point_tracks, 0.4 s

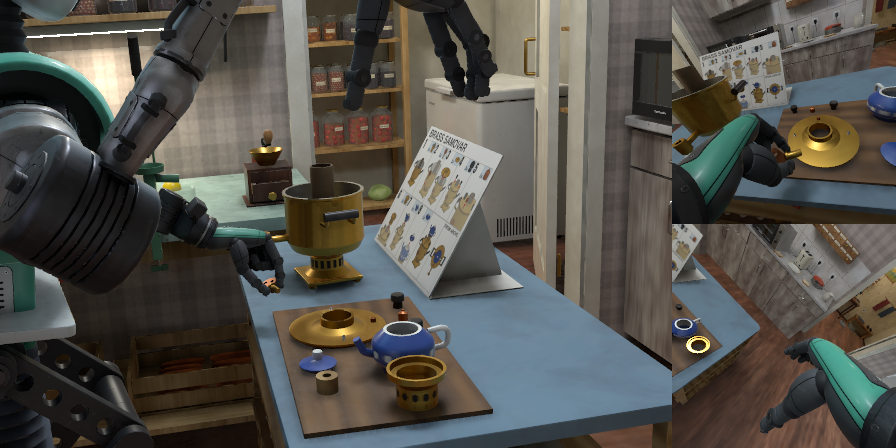R 69 -123 746, 6 96 26, 90 -16 39, 96, tips 15 -12 123, 21 106 124, 4 106 125, -13 107 122, -28 104 102. L -113 106 1406, 46 89 1, -79 41 -47, 4, tips 15 -33 124, 17 -60 126, 6 -45 63, -10 -43 56, -22 -42 51. Base. Camera 546, -5 -96 -26
0: (405.1, -46.6, 0.714)
1: (353.5, 96.2, 0.723)
2: (462.6, 83.9, 0.769)
3: (0.015, -0.012, 0.123)
4: (0.021, 0.106, 0.124)
5: (0.004, 0.106, 0.125)
6: (-0.013, 0.107, 0.122)
7: (-0.028, 0.104, 0.102)
10: (238.6, 222.6, 1.405)
11: (264.4, 287.0, 1.400)
12: (275.8, 280.9, 1.412)
13: (0.015, -0.033, 0.124)
14: (0.017, -0.060, 0.126)
15: (0.006, -0.045, 0.063)
16: (-0.010, -0.043, 0.056)
17: (-0.022, -0.042, 0.051)
base: (0.000, 0.000, 0.000)

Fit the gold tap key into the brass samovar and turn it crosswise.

0: (404.9, -46.7, 0.714)
1: (353.3, 96.1, 0.723)
2: (462.5, 83.8, 0.768)
10: (239.5, 207.7, 1.408)
11: (263.4, 269.6, 1.439)
12: (272.9, 264.1, 1.445)
13: (0.019, -0.053, 0.118)
14: (0.019, -0.040, 0.118)
15: (0.006, -0.045, 0.062)
17: (-0.021, -0.042, 0.051)
